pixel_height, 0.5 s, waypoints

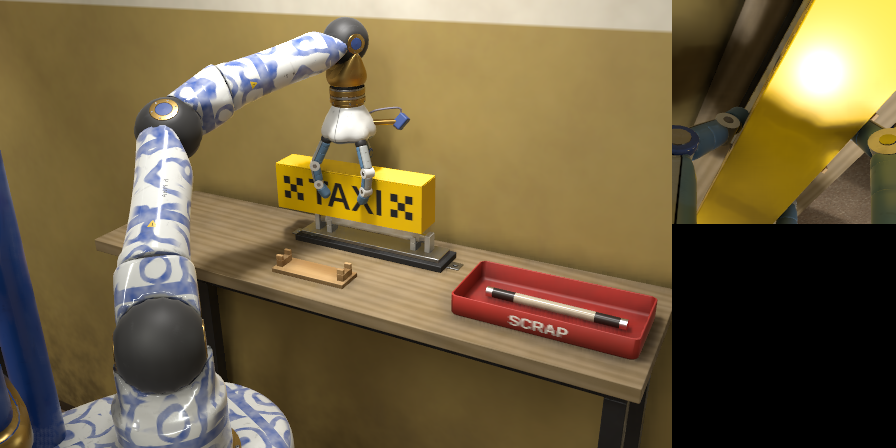R 7 461 1207, 0 100 0, -50 0 -87, 69, tips 0 -41 149, 35 25 149, -35 24 149. Base. Camera 581, -2 40 92, 100 4 0

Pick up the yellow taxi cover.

R368187121501503499485t500529491i487482496m513482496 B500500500
